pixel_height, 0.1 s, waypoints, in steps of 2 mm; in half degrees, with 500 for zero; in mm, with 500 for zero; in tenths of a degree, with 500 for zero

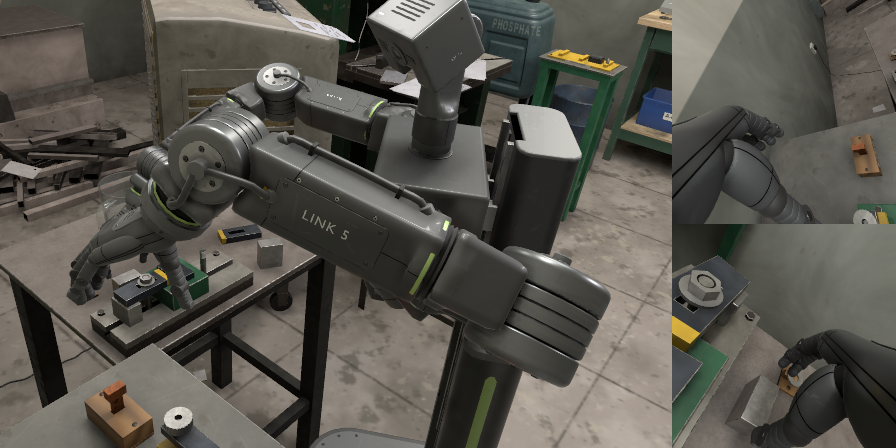R -352 705 946, 0 100 0, -73 0 -68, 61, tips 13 3 104, 20 77 106, 5 76 105, -8 34 55, -18 32 50. L -170 395 485, 0 100 0, 99 0 -17, 81, tips 13 10 103, 18 -89 104, 3 -90 105, -11 -90 102, -24 -88 86. Base. Camera 1548, 4 52 85, 100 -8 0

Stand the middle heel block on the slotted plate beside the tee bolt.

R125274409500492500495t500505500i500497500m500497500r500500499l500501499 L138290577500500500500 B500500500
